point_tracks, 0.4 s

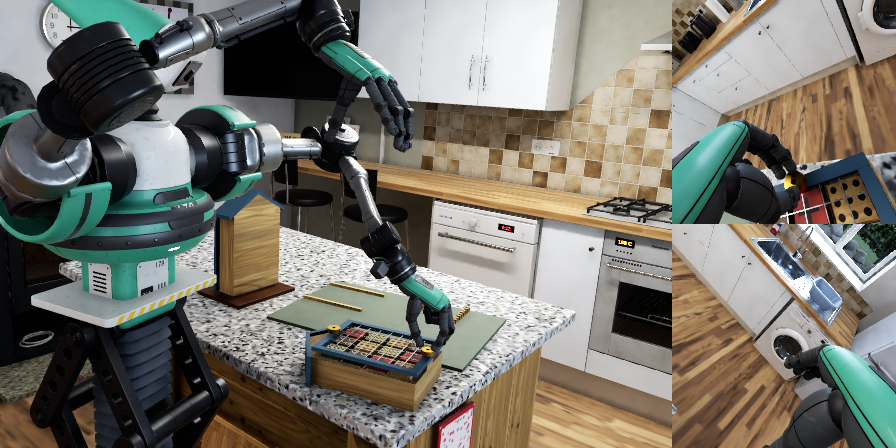R 44 -124 895, -5 97 23, 89 15 -43, 96, tips 15 -12 123, 21 106 124, 4 106 125, -13 107 122, -28 104 102. L 180 233 1228, -2 97 25, -97 -8 25, 14, tips 15 -33 124, 24 -61 125, 6 -62 126, -10 -40 66, -22 -39 60. Base. Camera 608, 5 -97 -23
0: (370.8, 50.3, 0.867)
1: (329.9, 133.5, 0.920)
2: (403.6, 140.4, 0.870)
3: (0.015, -0.012, 0.123)
4: (0.021, 0.106, 0.124)
5: (0.004, 0.106, 0.125)
6: (-0.013, 0.107, 0.122)
7: (-0.028, 0.104, 0.102)
10: (429.8, 283.7, 1.198)
11: (417.9, 340.0, 1.233)
12: (435.2, 342.2, 1.224)
13: (0.015, -0.033, 0.124)
14: (0.024, -0.061, 0.125)
15: (0.006, -0.062, 0.126)
16: (-0.010, -0.040, 0.066)
17: (-0.022, -0.039, 0.060)
base: (0.000, 0.000, 0.000)

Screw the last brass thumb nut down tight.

0: (370.9, 50.5, 0.867)
1: (330.0, 133.7, 0.919)
2: (403.6, 140.6, 0.869)
10: (431.3, 284.1, 1.197)
11: (419.4, 342.0, 1.225)
12: (436.1, 341.2, 1.230)
13: (0.014, -0.032, 0.124)
16: (-0.010, -0.041, 0.066)
